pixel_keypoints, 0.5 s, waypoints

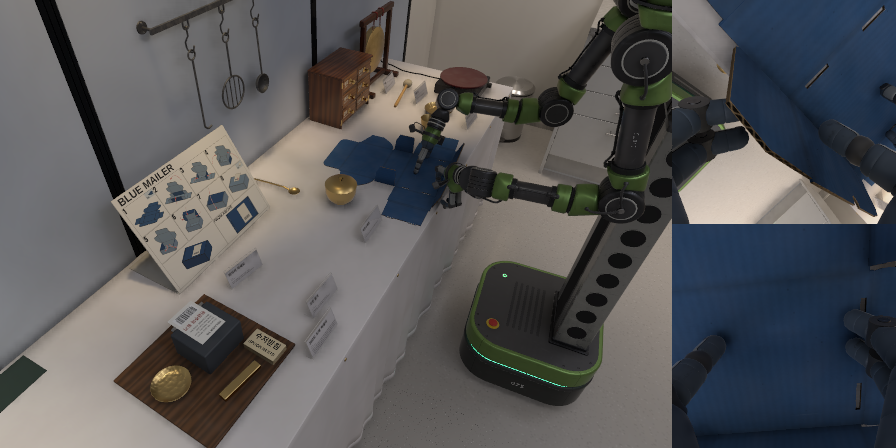R 308 -226 1721, -18 66 73, 40 -63 67, 92, tips 0 -55 145, 12 53 147, -12 55 145. L 346 -101 1564, -19 36 91, -34 -90 28, 48, tips 0 33 129, 12 -32 131, -12 -32 131. Base. Camera 1006, 1 -74 -67

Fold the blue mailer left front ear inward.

R594371505580422507586399503t500500501i500500500m500498501 L593419509588422513588455512t500500500i500500501m500500500 B500500500
